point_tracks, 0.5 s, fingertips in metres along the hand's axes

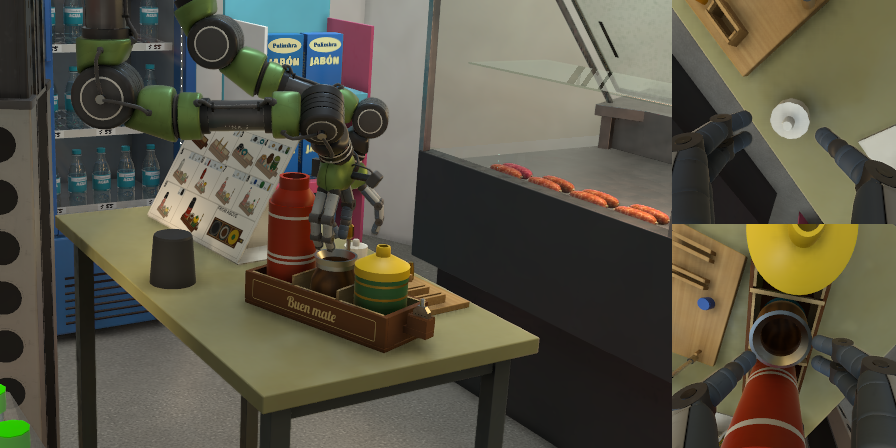R -3 21 1779, -5 96 28, -42 24 -87, 56, tips 0 -37 146, 12 36 147, -12 35 147. L 41 9 2130, 18 95 24, -97 14 17, 64, tips 0 41 145, 12 -40 147, -12 -40 147. Base. Camera 666, 5 -96 -28
0: (336.4, 167.6, 1.745)
1: (342.1, 229.7, 1.812)
2: (323.6, 240.5, 1.746)
3 thumb: (0.000, -0.037, 0.146)
4 index: (0.012, 0.036, 0.147)
5 middle: (-0.012, 0.035, 0.147)
10: (344.7, 171.7, 2.101)
11: (335.3, 230.3, 2.138)
12: (374.7, 224.7, 2.123)
13 thumb: (0.000, 0.041, 0.145)
14 index: (0.012, -0.040, 0.147)
15 middle: (-0.012, -0.040, 0.147)
base: (0.000, 0.000, 0.000)

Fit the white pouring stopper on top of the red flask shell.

0: (336.4, 167.6, 1.745)
1: (342.2, 229.7, 1.812)
2: (323.6, 240.5, 1.746)
10: (344.0, 183.6, 2.110)
11: (334.5, 241.8, 2.146)
12: (374.0, 236.3, 2.131)
